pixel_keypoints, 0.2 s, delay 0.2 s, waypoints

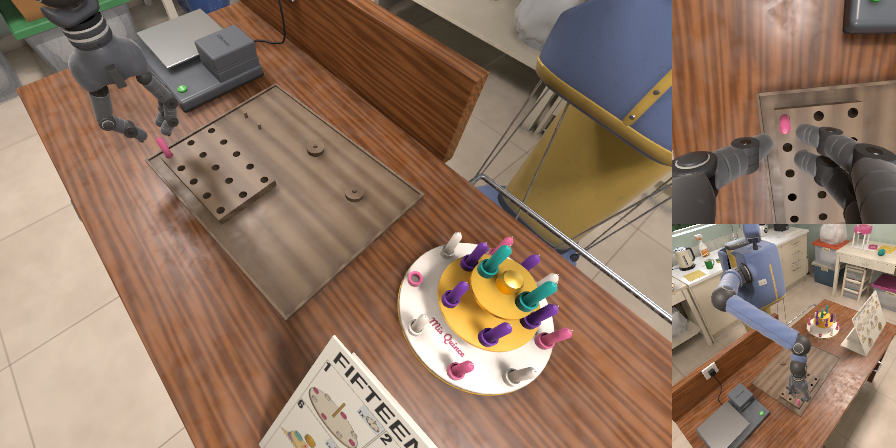R -367 -192 662, 1 50 86, 82 -50 28, 23, tips 0 -23 177, 15 22 178, -15 22 178. Camera 594, 0 -50 -86

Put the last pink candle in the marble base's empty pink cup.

R287290533311372529328360527t500504500i500495500m500496500
